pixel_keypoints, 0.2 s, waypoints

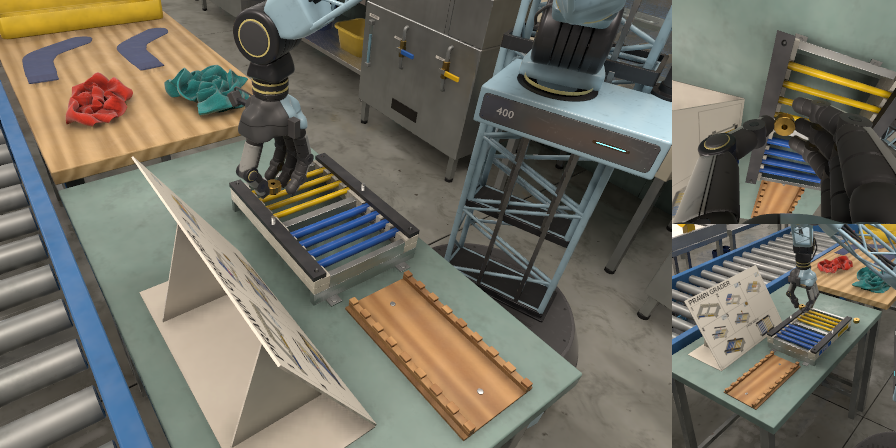R -119 -80 923, -6 77 63, 67 -44 60, 25, tips 0 -24 176, 30 19 177, 0 24 178, -30 19 177. Base. Camera 1415, 5 -77 -63

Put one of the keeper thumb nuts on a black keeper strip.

R442349504439440507447428501t500506498i500500500m500493498r500500500 B501500500
